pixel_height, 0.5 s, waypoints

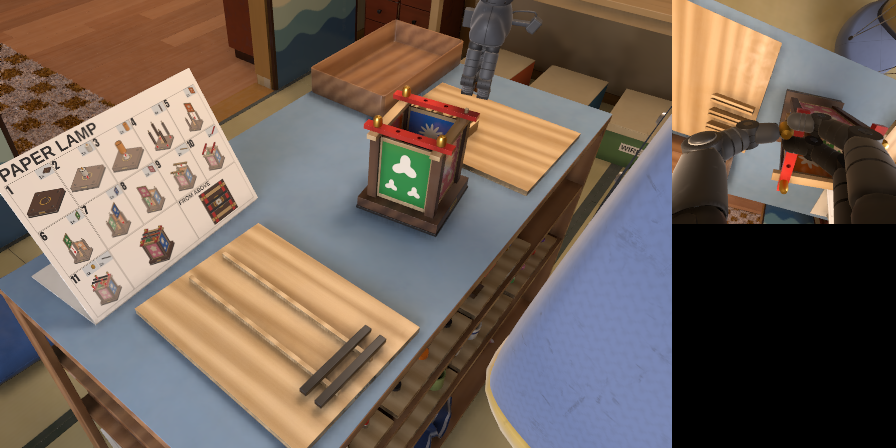R 280 555 995, 0 100 2, -37 1 -93, 4, tips 0 -16 158, 15 13 160, -15 9 159. Base. Camera 797, 0 68 74, 100 0 0

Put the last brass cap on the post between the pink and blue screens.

R468099227499510500496t500503498i500495498m500498499 B500500499
